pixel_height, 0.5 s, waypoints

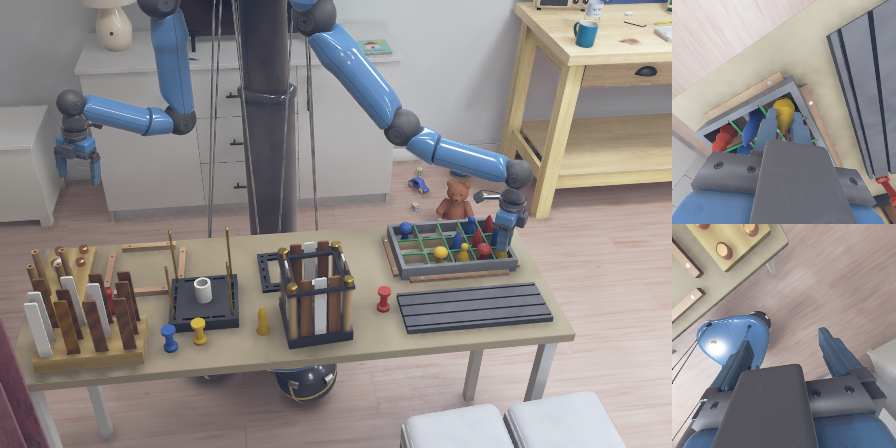R -712 1065 1664, -9 99 -6, -96 -7 28, 94. L 474 1153 1488, 0 100 1, -52 1 -86, 22. Base. Camera 1226, 1 59 81, 100 -1 0

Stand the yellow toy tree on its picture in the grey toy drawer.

R078175161 L502246063500500500478 B500500500
